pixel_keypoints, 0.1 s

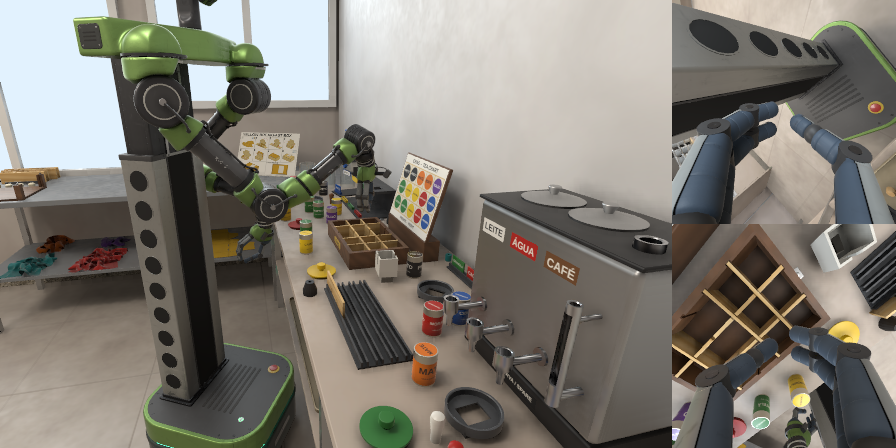R 103 -58 1313, 1 98 21, -40 19 -90, 12, tips 0 -15 145, 12 14 146, -12 14 146. L -352 130 1497, -59 81 1, 70 50 51, 12, tips 0 15 145, 12 -14 146, -12 -14 147. Base. Camera 1358, 0 -94 -34

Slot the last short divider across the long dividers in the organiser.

R530426454530481452526482459t500500500i500500500m500500500 L426511500412553502404545498t500499500i500500500m500500500 B500500500
